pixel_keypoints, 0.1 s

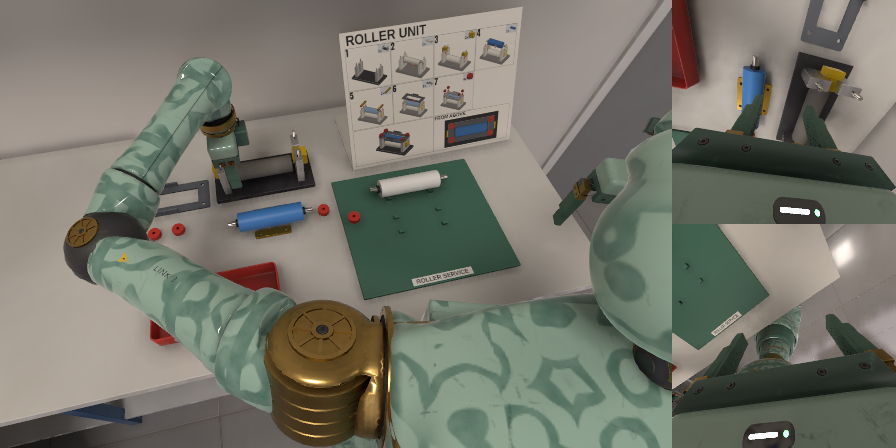R 424 -3 612, -1 53 85, 99 14 -8, 110. L -207 -110 775, 0 53 85, -22 -82 52, 56. Base. Camera 1584, 0 -53 -85

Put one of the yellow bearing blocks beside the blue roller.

R812424500 L364326495380375496383416496 B500500500
